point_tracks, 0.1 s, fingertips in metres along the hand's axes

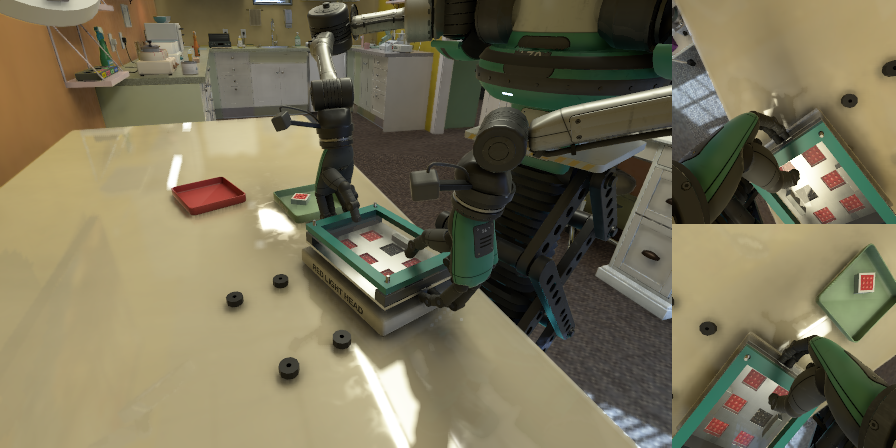R 20 -3 668, 41 89 -21, -39 38 84, 49, tips 15 15 124, 23 79 125, 6 79 125, -10 40 66, -22 39 60. L 122 71 533, -39 31 87, -37 -91 16, 49, tips 15 -15 124, 24 -79 126, 6 -79 125, -10 -40 66, -22 -39 59. Base. Camera 380, 1 -88 -47
0: (319.1, 164.3, 0.693)
1: (354.3, 213.8, 0.639)
2: (338.2, 228.4, 0.697)
3 thumb: (0.015, 0.015, 0.124)
4 index: (0.023, 0.079, 0.125)
5 middle: (0.006, 0.079, 0.125)
6 ring: (-0.010, 0.040, 0.066)
7 little: (-0.022, 0.039, 0.060)
10: (481.9, 252.1, 0.429)
11: (410.6, 249.9, 0.538)
12: (430.2, 294.9, 0.527)
13 thumb: (0.015, -0.015, 0.124)
14 index: (0.024, -0.079, 0.126)
15 middle: (0.006, -0.079, 0.125)
16 ring: (-0.010, -0.040, 0.066)
17 little: (-0.022, -0.039, 0.059)
base: (0.000, 0.000, 0.000)

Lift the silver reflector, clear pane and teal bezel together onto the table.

0: (321.0, 165.2, 0.688)
1: (356.5, 215.1, 0.634)
2: (340.3, 229.7, 0.692)
3 thumb: (0.015, 0.014, 0.124)
4 index: (0.023, 0.078, 0.125)
5 middle: (0.006, 0.078, 0.125)
7 little: (-0.021, 0.039, 0.060)
10: (477.4, 249.2, 0.433)
11: (407.5, 247.8, 0.542)
12: (426.7, 292.0, 0.532)
13 thumb: (0.015, -0.015, 0.125)
15 middle: (0.006, -0.078, 0.125)
17 little: (-0.021, -0.039, 0.060)
